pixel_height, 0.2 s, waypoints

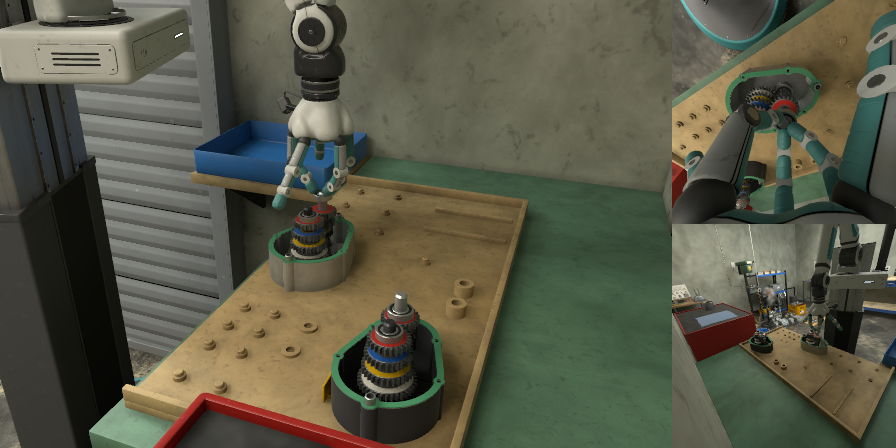R -23 377 933, 1 100 0, 97 -1 -25, 10, tips 0 -15 146, 112 -36 129, 7 10 144, -7 10 145, -113 -36 129. Base. Camera 527, 0 43 90, 100 0 0

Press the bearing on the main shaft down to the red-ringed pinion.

R320194134500500501507t500500501i501500500m503504504r497503504l500500499 B500500500
